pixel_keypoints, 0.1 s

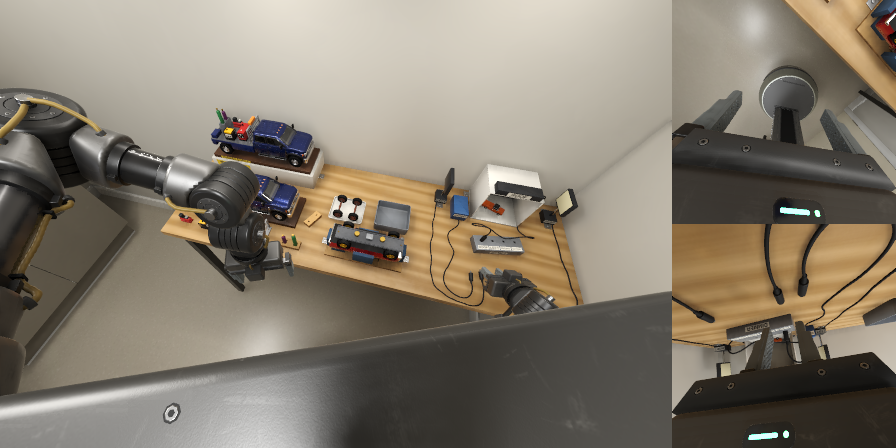R 487 150 788, 9 -26 96, -99 -10 6, 32. L -170 123 616, 0 53 84, 99 -12 8, 110. Base. Camera 812, 0 -53 -85

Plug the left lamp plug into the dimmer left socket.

R673607512659578510643575510 L416541501 B500500500
